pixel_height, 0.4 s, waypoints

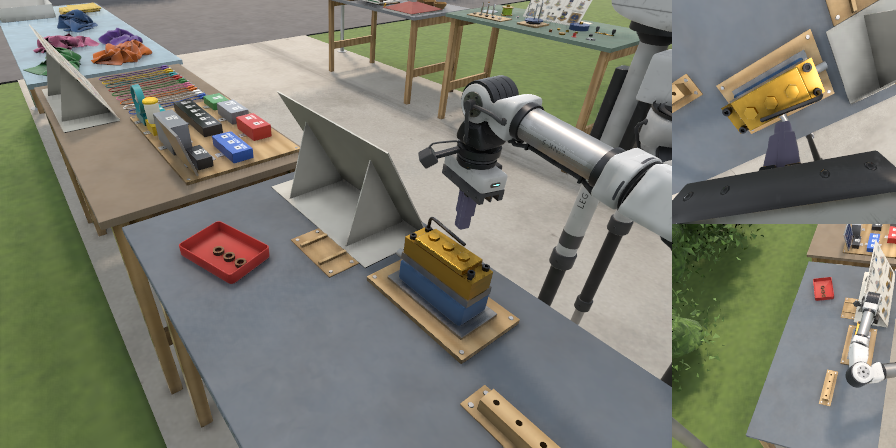R 230 460 657, -1 100 1, -35 -1 94, 0. Base. Camera 639, 0 58 82, 100 0 0

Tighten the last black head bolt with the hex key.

R447213180501577506532 B500500500
